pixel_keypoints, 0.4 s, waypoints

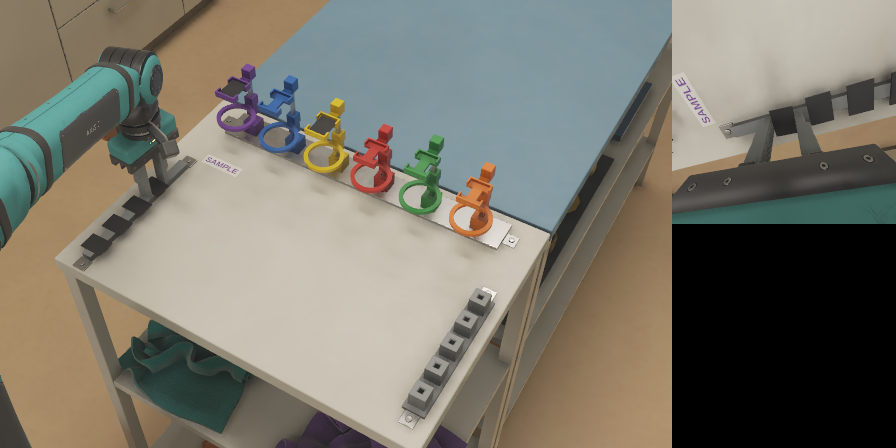R -309 -71 1501, 1 67 74, -58 61 -54, 30. Camera 1089, -1 -67 -74

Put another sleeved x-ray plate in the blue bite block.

R331298474353380470327395476
